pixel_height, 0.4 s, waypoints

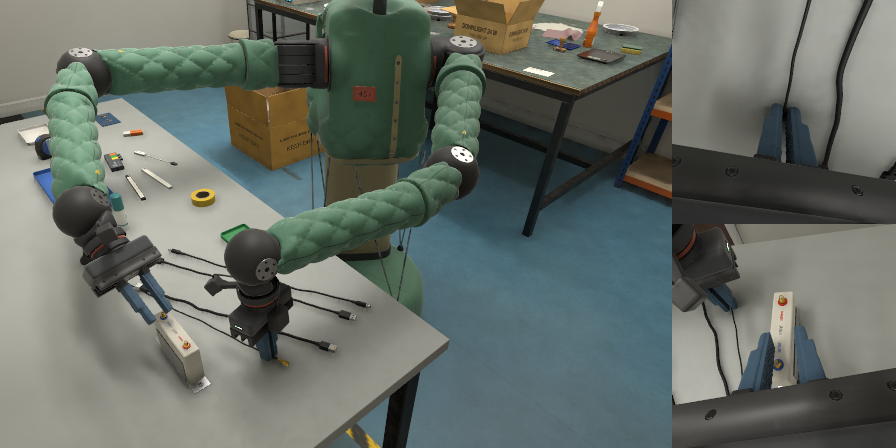R -284 582 570, 63 61 -48, -61 0 -80, 22. L -105 676 570, 6 100 -4, 52 0 85, 6. Camera 689, 1 57 82, 100 -2 0

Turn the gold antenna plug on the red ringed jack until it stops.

R156310107 L267349013500500500497
